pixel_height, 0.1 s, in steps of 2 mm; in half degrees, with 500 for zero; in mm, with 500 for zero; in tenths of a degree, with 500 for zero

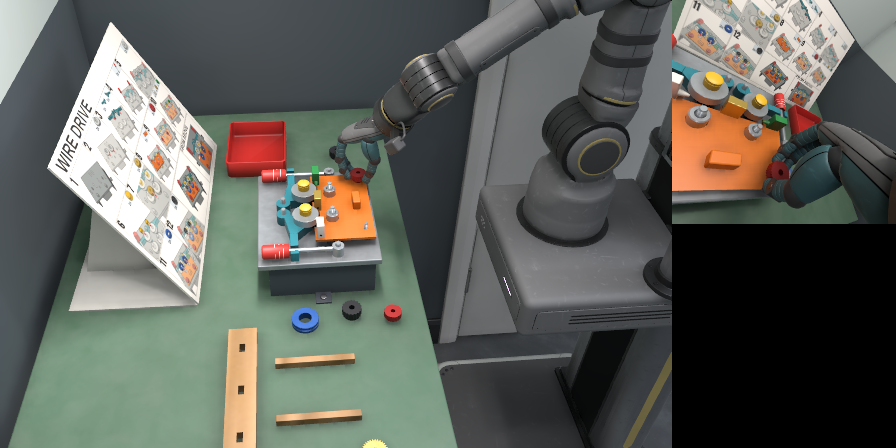R 36 657 881, 2 100 -1, -85 2 53, 18, tips 14 24 104, 20 54 105, 5 55 105. Base. Camera 1583, 0 66 76, 100 0 0

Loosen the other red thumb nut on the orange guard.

R357171464500439502485t500520493i498490497m500491496 B500500500
